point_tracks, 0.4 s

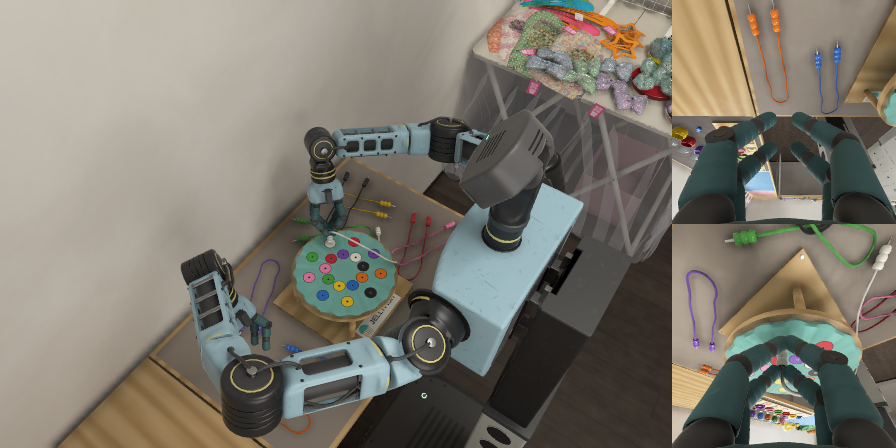R -18 8 1517, 9 86 50, 97 -18 15, 0, tips 19 -3 132, 19 7 133, -19 6 132, -19 -11 132. L -168 254 1257, 34 75 56, 59 -64 50, 14, tips 19 15 131, 19 -15 131, -19 -15 131, -19 15 131. Base. Camera 1360, 0 -61 -79
0: (323.3, 182.8, 1.457)
1: (324.0, 227.0, 1.515)
2: (331.8, 225.5, 1.518)
3: (0.019, -0.003, 0.132)
4: (0.019, 0.007, 0.133)
5: (-0.019, 0.006, 0.132)
6: (-0.019, -0.011, 0.132)
10: (227.4, 307.5, 1.190)
11: (258.6, 341.0, 1.266)
12: (247.6, 353.4, 1.249)
13: (0.019, 0.015, 0.131)
14: (0.019, -0.015, 0.131)
15: (-0.019, -0.015, 0.131)
16: (-0.019, 0.015, 0.131)
base: (0.000, 0.000, 0.000)

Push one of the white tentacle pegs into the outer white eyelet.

0: (323.5, 187.5, 1.469)
1: (323.7, 230.2, 1.532)
2: (331.5, 228.7, 1.535)
3: (0.019, 0.013, 0.124)
4: (0.019, -0.018, 0.119)
5: (-0.019, -0.016, 0.120)
6: (-0.019, 0.012, 0.120)
10: (227.5, 307.5, 1.190)
11: (258.8, 341.0, 1.265)
12: (247.6, 353.4, 1.248)
13: (0.019, 0.016, 0.131)
16: (-0.019, 0.016, 0.131)
